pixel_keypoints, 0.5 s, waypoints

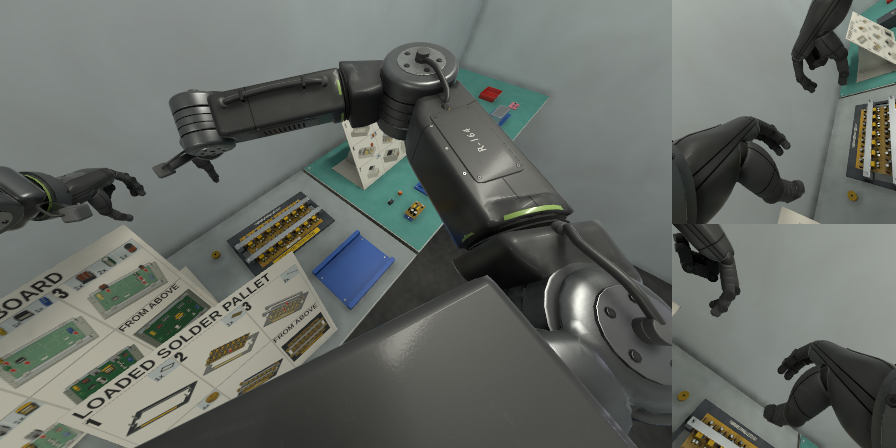R -279 -117 488, -12 45 88, -68 -69 26, 41, tips 12 12 104, 19 66 105, 6 66 106, -9 34 56, -18 33 50. L -396 -39 434, -1 41 91, 6 91 -41, 42, tips 12 -12 104, 20 -67 106, 5 -67 105, -8 -34 55, -18 -33 50. Base. Camera 1499, 0 -56 -83

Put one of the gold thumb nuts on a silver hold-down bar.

R344350497378431500366407497t500500501i500500500m500500500l501500499 L228408498290492496301447502t500500500i500500500m500500500r500500500l500500500 B486592542
